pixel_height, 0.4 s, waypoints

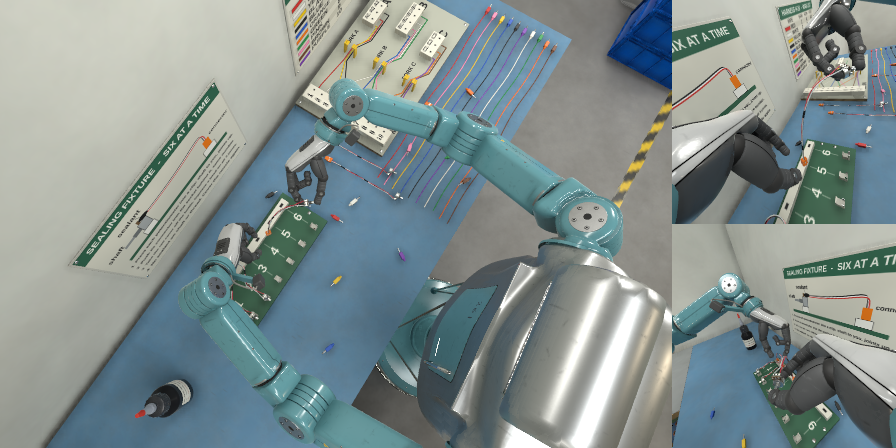R -58 872 232, 12 63 -77, -99 8 -9, 8, tips 15 31 124, 15 63 125, 7 45 63. L -184 938 148, 34 94 9, 27 -1 -96, 14, tips 15 -26 124, 15 -67 126, 7 -44 74. Base. Camera 1139, 0 98 20, 100 0 0

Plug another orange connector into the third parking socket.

R310212291481493504492t501504499i501495498m500500500 L254243199500500500501t499500500i500500500m500500500
